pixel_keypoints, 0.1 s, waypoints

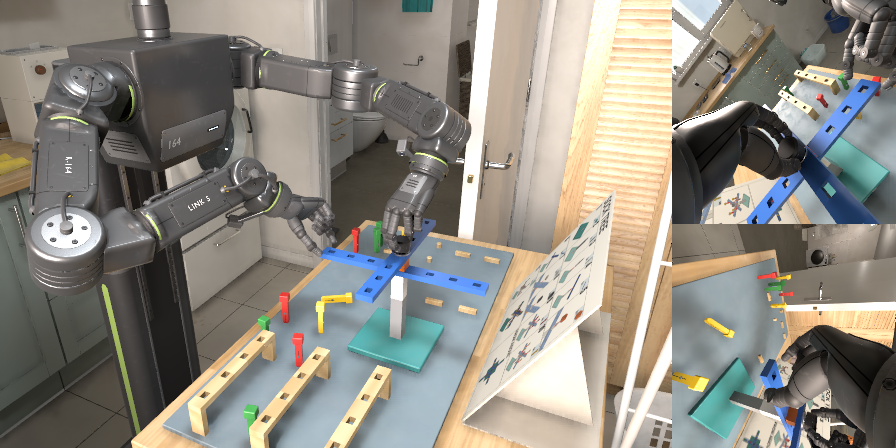R -20 38 989, 59 81 6, 45 -39 80, 28, tips 12 11 104, 13 67 105, 5 36 62, -8 34 56, -17 33 50. L 112 27 910, 2 90 43, 66 -33 67, 28, tips 12 -19 105, 20 -59 105, 5 -59 105, -8 -36 47, -18 -35 43. Base. Camera 1476, -2 -90 -43

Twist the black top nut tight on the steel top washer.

R452462505483548502497530506t500500500i500500500m500500499r500500499l499500499 L566423500562511509565532492t500501500i500497500m500497500r500501500l501501501 B500500500
